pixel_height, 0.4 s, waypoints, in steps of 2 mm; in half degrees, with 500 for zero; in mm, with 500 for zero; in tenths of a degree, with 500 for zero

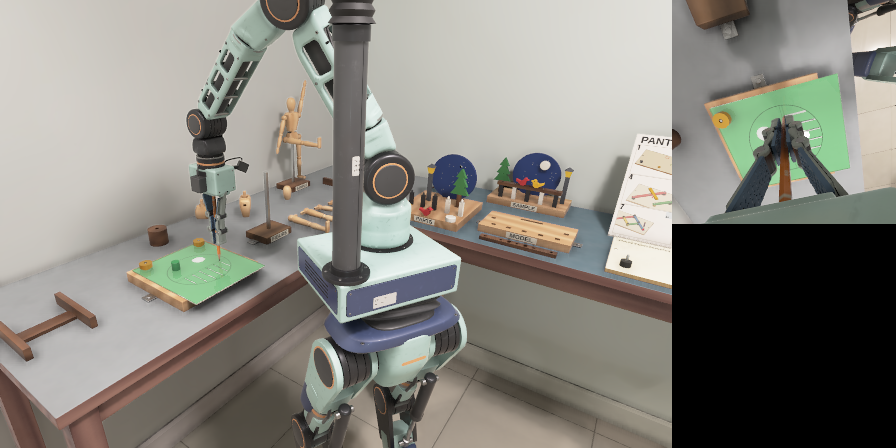R -289 457 974, -1 100 0, 82 0 -58, 7. Base. Camera 1438, 0 40 92, 100 -1 0

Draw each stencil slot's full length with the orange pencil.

R219237489500500500493 B500500500
